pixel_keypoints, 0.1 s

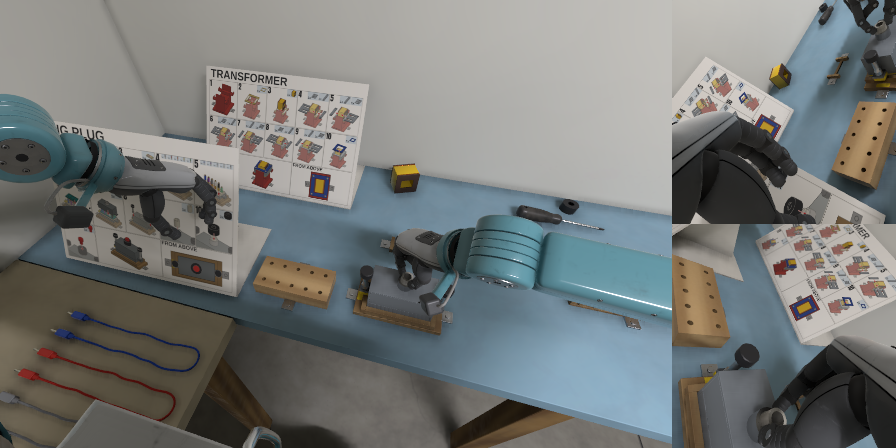R 127 92 542, 1 66 75, -42 -68 60, 5, tips 15 33 124, 16 62 125, 6 44 63. L -235 -1 495, 0 67 74, -71 52 -47, 37, tips 15 -21 124, 24 -73 125, 7 -73 125. Base. Head 15 48. Camera 576, 0 -67 -74

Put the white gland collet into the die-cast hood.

R584512499573583502567570497t500503499i500497499m500501500 L323407500336513498371483502t500500500i500500500 B500500500
